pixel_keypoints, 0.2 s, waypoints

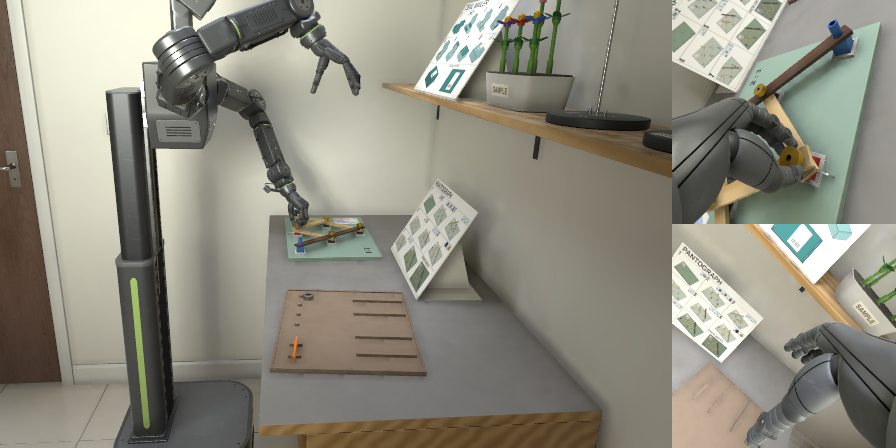R -4 -319 1260, -3 95 30, 99 0 12, 81, tips 13 -10 103, 18 89 104, 3 90 105, -11 90 102, -24 88 86. L -143 -2 1968, -2 95 31, -84 -19 51, 17, tips 13 -24 104, 21 -52 106, 6 -54 105, -8 -33 50, -18 -33 45. Base. Camera 657, 3 -95 -30

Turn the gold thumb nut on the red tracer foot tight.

R499220500 L461451501460496500462499501t500487497i498508498m499507497r500499499l500499499 B500500500
